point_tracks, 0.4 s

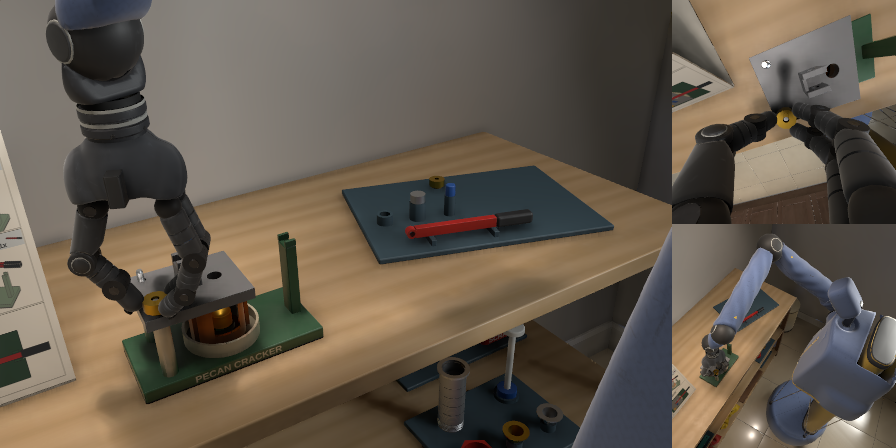R -193 72 656, 4 89 46, 99 -8 7, 17, tips 0 -21 176, 15 20 178, -15 19 178. Camera 481, -4 -89 -46
0: (127.9, 187.2, 0.601)
1: (131.9, 293.7, 0.655)
2: (168.2, 290.6, 0.657)
3: (0.000, -0.021, 0.176)
4: (0.015, 0.020, 0.178)
5: (-0.015, 0.019, 0.178)

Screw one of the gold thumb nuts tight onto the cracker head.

0: (128.3, 186.6, 0.603)
1: (144.7, 288.2, 0.664)
2: (155.8, 294.7, 0.652)
3: (0.000, 0.004, 0.164)
4: (0.015, 0.000, 0.170)
5: (-0.015, 0.001, 0.170)
